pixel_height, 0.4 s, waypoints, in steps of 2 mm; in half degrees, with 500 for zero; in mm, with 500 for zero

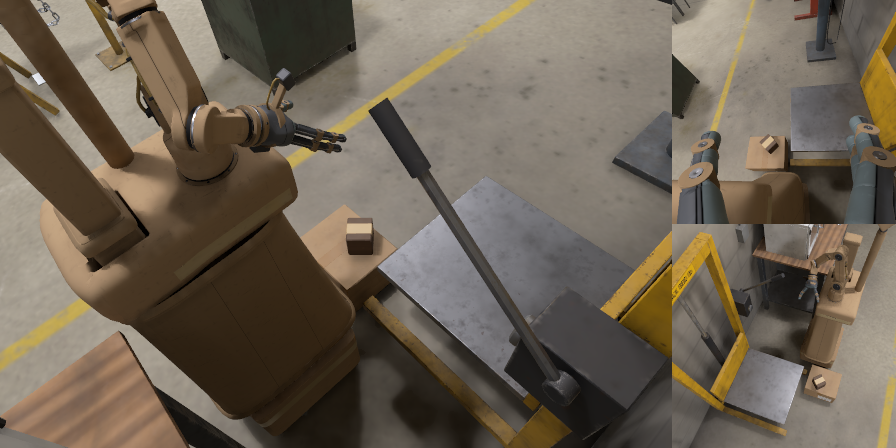R -106 517 589, 55 58 61, 68 11 -72, 106, tips 0 -64 122, 10 62 123, -10 62 123. Camera 1619, -10 80 59, 99 12 0

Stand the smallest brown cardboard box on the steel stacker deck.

R338131494493457513500t500500500i500500500m500500500
